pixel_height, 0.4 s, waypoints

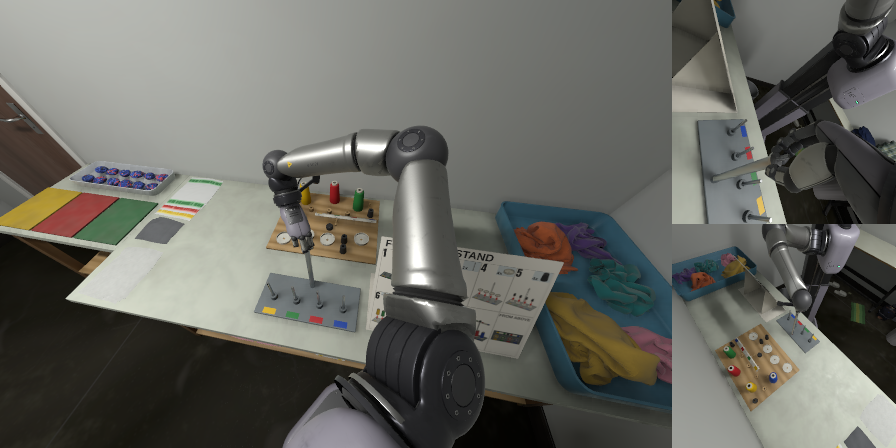R -79 468 342, 0 100 0, 37 0 -93, 11, tips 13 26 104, 21 51 105, 5 49 104, -9 36 47. Base. Head -45 49. Camera 717, 0 75 66, 100 0 0

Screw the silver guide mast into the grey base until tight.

R305243249499617500489t504524490i497485494m500490495r500500500 B500500500
